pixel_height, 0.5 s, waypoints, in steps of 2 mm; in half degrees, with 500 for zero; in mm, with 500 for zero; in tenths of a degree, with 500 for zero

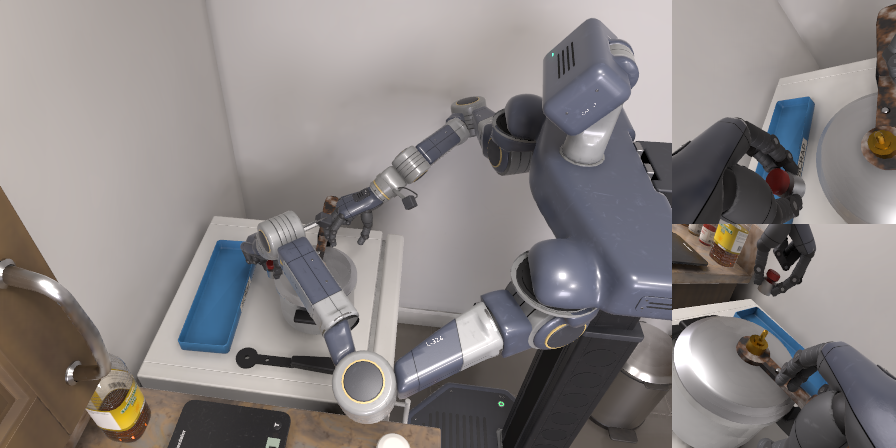R 7 878 878, -22 96 -15, -95 -25 -19, 56, tips 15 10 124, 24 80 125, 6 82 125, -10 40 66, -21 39 60. L -154 835 750, 0 100 0, 52 0 -86, 16, tips 15 -30 124, 24 -61 126, 5 -62 125, -10 -43 56, -22 -41 51. Base. Camera 1894, -1 68 73, 100 2 0

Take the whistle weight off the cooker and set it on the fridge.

R329210517478529492484t500512499i500493499m500493499r500500498l500500498 L259304482499491500485t502484495i498510497m501507497r500501501l501500500 B500500500
